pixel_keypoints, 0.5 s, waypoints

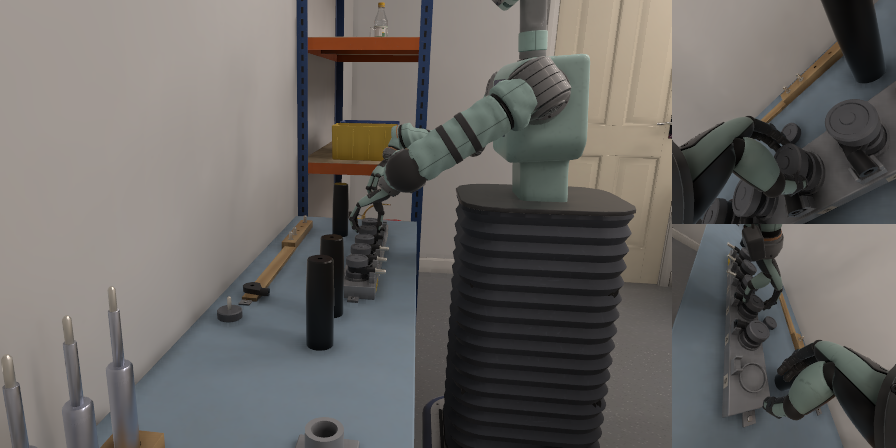R 139 -88 1636, -1 97 25, -80 14 -58, 33, tips 12 17 104, 17 62 105, 3 62 105. L 87 10 1451, -1 97 25, 100 0 3, 41, tips 13 -13 105, 19 -65 105, 4 -68 105. Base. Camera 451, 1 -97 -25

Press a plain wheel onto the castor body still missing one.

R545399500551454501536458498t500500500m500500500 L532438499540502499523502499t502473493i498515497m500512498 B500500500
